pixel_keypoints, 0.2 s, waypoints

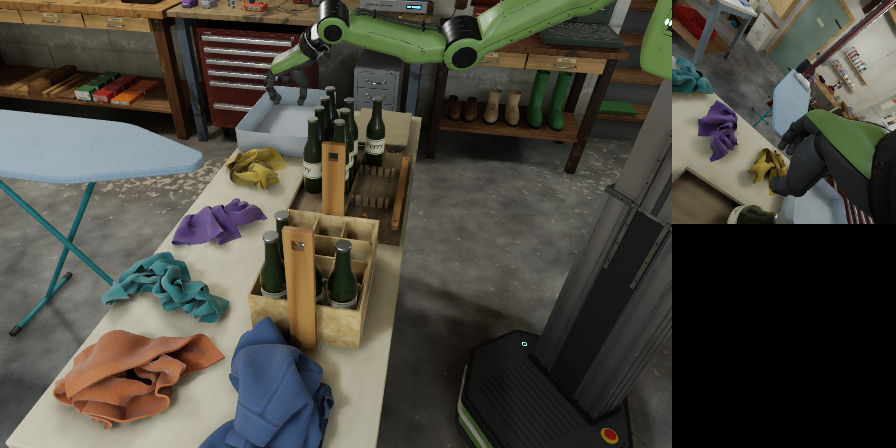R -114 -302 1102, -1 64 77, -98 -16 12, 41, tips 15 19 124, 23 75 125, 7 75 125, -10 40 66. Base. Camera 773, 1 -79 -61

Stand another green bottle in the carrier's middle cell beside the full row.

R455253539470321534450316537t500500500i500500500m500500500r500500499 B500500500
